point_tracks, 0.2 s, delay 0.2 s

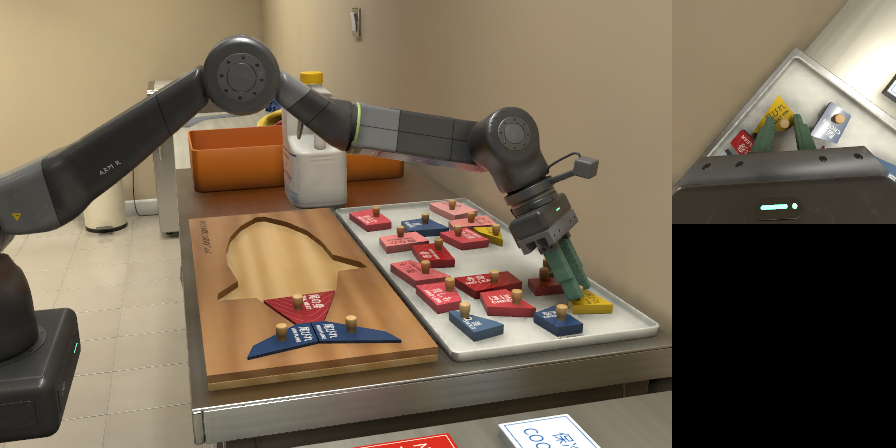R 327 85 988, 44 90 -1, -54 26 -80, 27. Base. Camera 417, -2 -95 -30
0: (536.2, 206.0, 0.989)
1: (580.0, 279.7, 1.007)
2: (570.4, 291.0, 0.970)
base: (0.000, 0.000, 0.000)

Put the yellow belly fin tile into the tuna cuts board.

0: (535.6, 206.1, 0.988)
1: (576.7, 283.0, 0.996)
2: (572.6, 287.9, 0.980)
